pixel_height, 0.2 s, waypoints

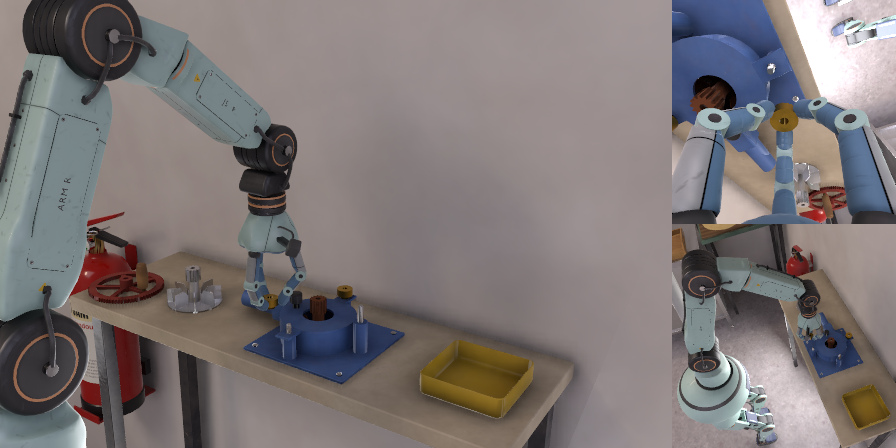R -106 506 1110, 0 100 0, -100 0 0, 22, tips 0 -19 146, 17 9 146, -16 10 146. Base. Camera 606, 0 32 95, 100 0 0

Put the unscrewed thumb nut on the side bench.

R245301074500602500486t500513493i481490489m519490489 B500500500
